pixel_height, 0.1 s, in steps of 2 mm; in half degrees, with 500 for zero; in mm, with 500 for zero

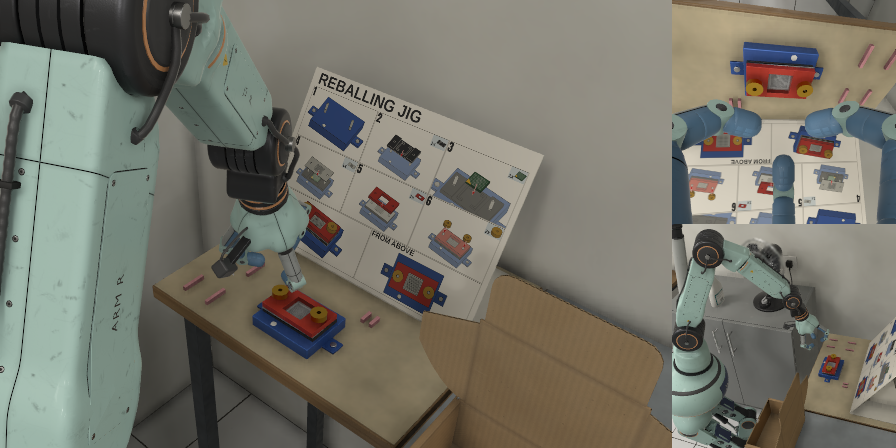R -52 641 778, 9 94 33, -48 -24 84, 37, tips 0 -27 132, 23 13 132, -23 13 133. Camera 1608, 2 59 80, 100 -4 0

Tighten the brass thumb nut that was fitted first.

R288259483490449484491t500501499i492496497m508496497
